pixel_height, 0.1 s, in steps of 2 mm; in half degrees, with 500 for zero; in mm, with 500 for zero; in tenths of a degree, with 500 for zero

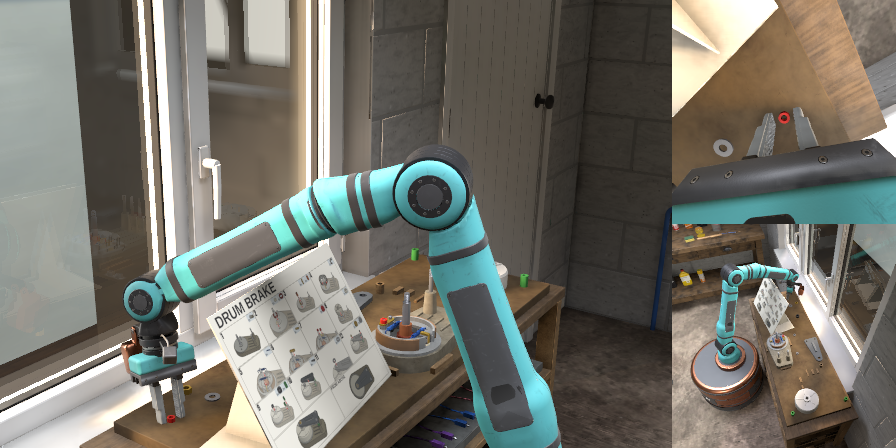R -298 820 1392, 13 98 -16, -80 0 -60, 27. Base. Camera 1564, 0 31 95, 100 -1 0

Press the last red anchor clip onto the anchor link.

R170412372500500501477 B500500500
